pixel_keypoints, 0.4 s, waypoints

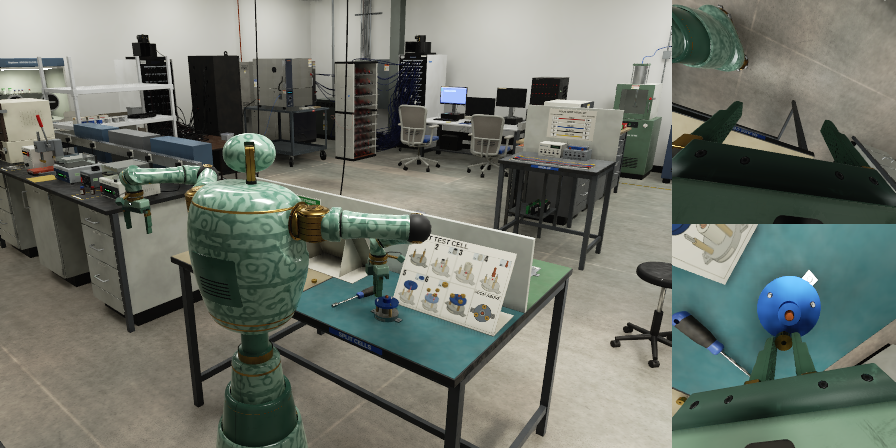R 155 253 1906, 1 95 31, 24 30 -92, 23. L -787 16 2041, 1 95 31, -86 -16 49, 110. Base. Camera 1839, -1 -95 -31

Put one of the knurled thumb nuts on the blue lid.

R541560502540602499542607505 L300461500
